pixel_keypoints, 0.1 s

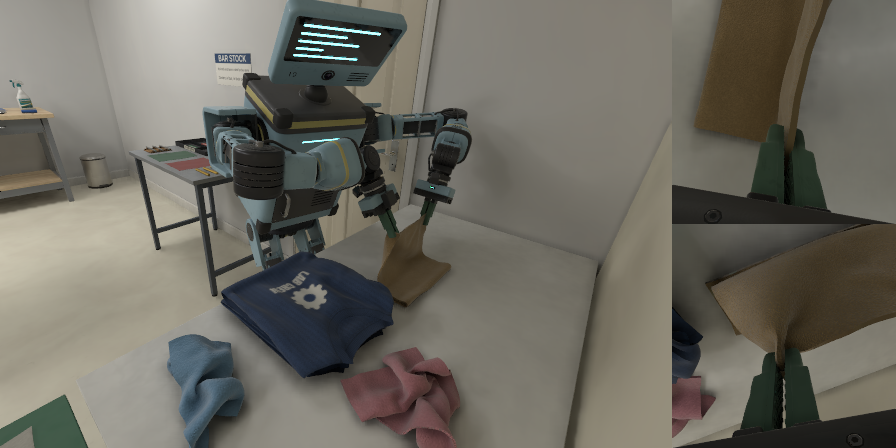R 156 22 863, 42 88 21, 66 -45 60, 5. L 279 -10 999, -27 95 17, -75 -32 57, 3. Base. Camera 1353, 4 -90 -43

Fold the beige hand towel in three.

R533459520548518522551514517 L594445515579497514583500520 B500500500
